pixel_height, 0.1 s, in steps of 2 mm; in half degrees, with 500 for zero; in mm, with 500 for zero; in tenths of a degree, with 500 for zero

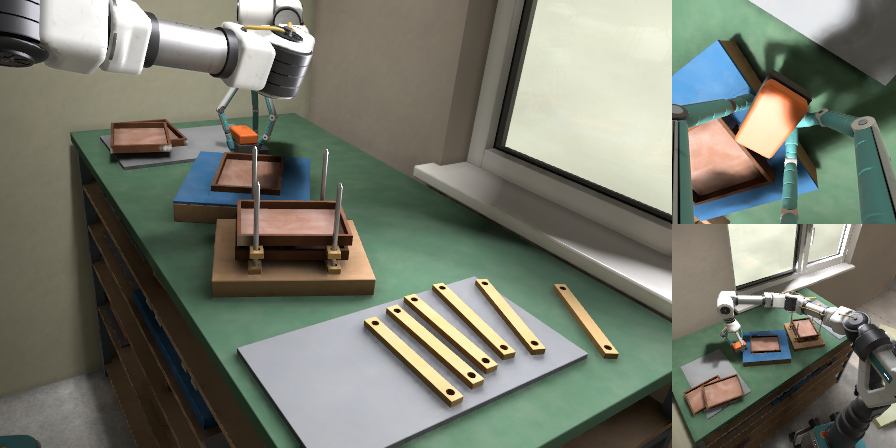R -163 433 1259, 0 99 -13, 85 7 52, 35, tips 0 -44 199, 5 13 194, -4 13 194. Base. Camera 1290, 4 44 90, 100 -8 0

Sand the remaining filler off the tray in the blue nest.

R248141430505507503485t500536492i492478493m507477493 B500500500
